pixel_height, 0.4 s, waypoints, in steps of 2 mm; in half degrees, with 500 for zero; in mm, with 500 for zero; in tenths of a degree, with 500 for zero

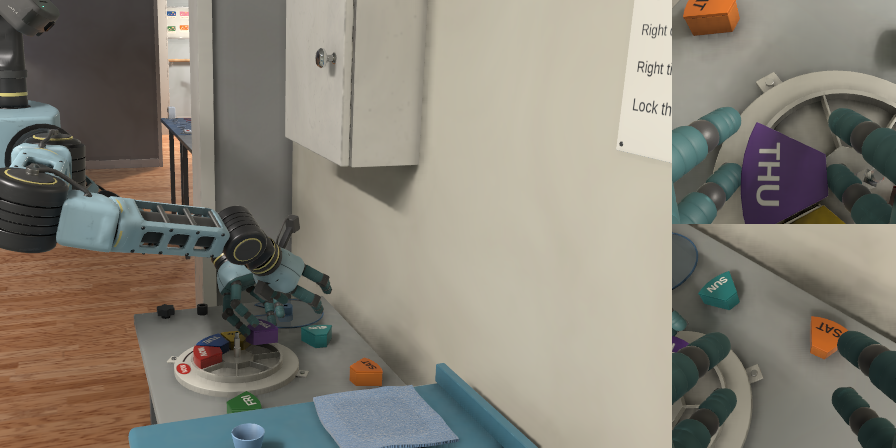R -44 448 1214, 42 64 64, 84 0 -55, 58, tips 19 -37 131, 19 37 131, -19 37 131, -19 -37 131. L -128 554 1348, 52 68 -51, -70 0 -71, 47, tips 19 32 131, 19 -31 131, -19 -32 131, -19 33 131. Base. Camera 1490, 1 26 97, 100 -3 0

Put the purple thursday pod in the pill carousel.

R303292521500500500501t500500500i500500500m500499500r500500500 L261332454500499500501t500500500i500500500m500503500r500496500 B500500500
